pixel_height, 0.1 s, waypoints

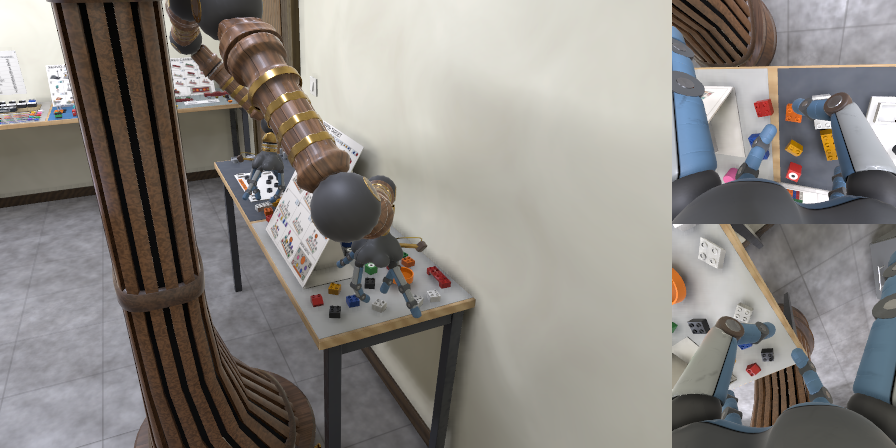R 103 746 1078, 0 100 0, -79 0 -62, 41, tips 0 -31 179, 146 0 157, 0 30 179, -145 0 159. L -275 785 1778, -11 96 -25, -91 0 41, 41, tips 0 30 179, 143 0 160, 0 -30 179, -144 0 159. Base. Camera 864, 0 45 89, 100 0 0

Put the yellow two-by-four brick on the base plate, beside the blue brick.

R374291118500500501501t500499500i500500500m500500500r499500499 L267194076505511497499t500499499i504500496m500500500r499499500 B500500500
